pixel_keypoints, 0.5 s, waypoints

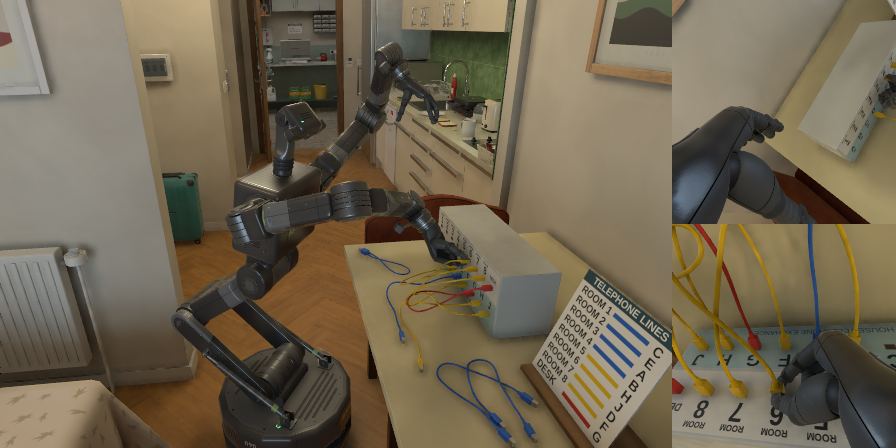R 367 102 1316, 78 33 -53, 2 83 55, 0, tips 14 38 124, 16 58 126, 7 45 63, -10 43 56, -22 42 51. L 264 -345 1495, 2 92 40, -92 -15 37, 96, tips 15 12 123, 21 -106 124, 4 -106 125, -13 -107 122, -28 -104 102. Base. Camera 1557, -2 -92 -40

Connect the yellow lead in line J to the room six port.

R590528499628546500627554500t506540477i509459474m500500500r500500500l501499501 L581286501 B500500500
